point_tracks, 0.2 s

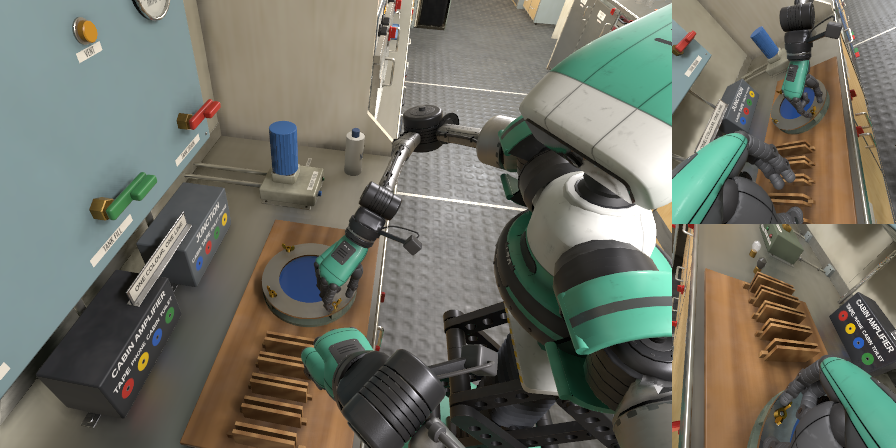R 8 153 810, -3 73 68, -75 43 -51, 22, tips 15 22 124, 15 73 125, 6 43 74, -10 40 66, -21 39 59. L 16 211 514, -4 74 68, 34 64 -69, 25, tips 15 -27 124, 23 -67 126, 6 -68 125, -10 -40 66, -22 -39 59. Base. Camera 722, 4 -74 -68
0: (341.6, 258.6, 0.729)
1: (346.5, 293.1, 0.821)
2: (331.3, 303.9, 0.800)
3: (0.015, 0.022, 0.124)
4: (0.015, 0.073, 0.125)
5: (0.006, 0.043, 0.074)
6: (-0.010, 0.040, 0.066)
7: (-0.021, 0.039, 0.059)
10: (354.1, 335.6, 0.433)
11: (354.3, 403.2, 0.498)
12: (341.7, 370.6, 0.529)
13: (0.015, -0.027, 0.124)
14: (0.023, -0.067, 0.126)
15: (0.006, -0.068, 0.125)
16: (-0.010, -0.040, 0.066)
17: (-0.022, -0.039, 0.059)
base: (0.000, 0.000, 0.000)

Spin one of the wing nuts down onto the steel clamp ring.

0: (339.4, 256.6, 0.733)
1: (344.7, 291.0, 0.825)
2: (329.1, 302.0, 0.803)
3: (0.015, 0.021, 0.124)
4: (0.014, 0.075, 0.126)
5: (0.006, 0.044, 0.074)
10: (353.8, 335.6, 0.433)
11: (354.0, 403.1, 0.499)
12: (341.4, 370.6, 0.530)
14: (0.024, -0.067, 0.125)
16: (-0.010, -0.041, 0.065)
17: (-0.021, -0.039, 0.059)
